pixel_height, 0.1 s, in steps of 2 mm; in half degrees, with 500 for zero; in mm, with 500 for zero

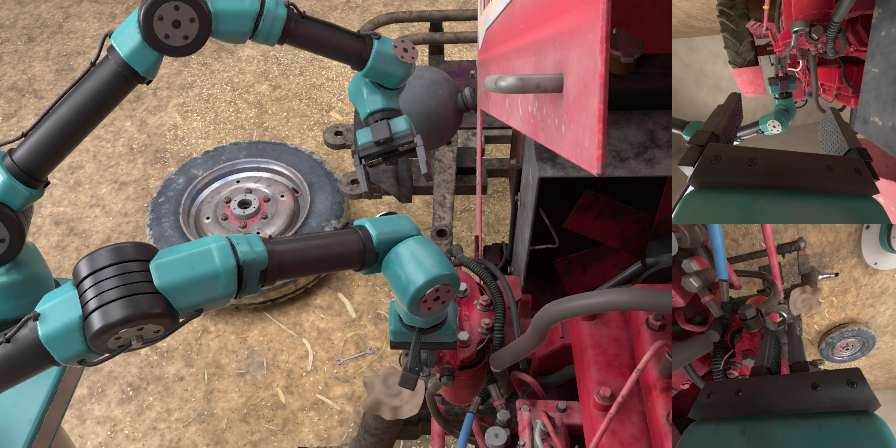R 42 1049 683, 1 100 2, -100 1 7, 12. L 18 977 981, 14 33 -93, 96 -29 4, 94. Camera 1972, -6 74 67, 100 9 0

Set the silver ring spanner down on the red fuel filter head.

R423355458501500500488
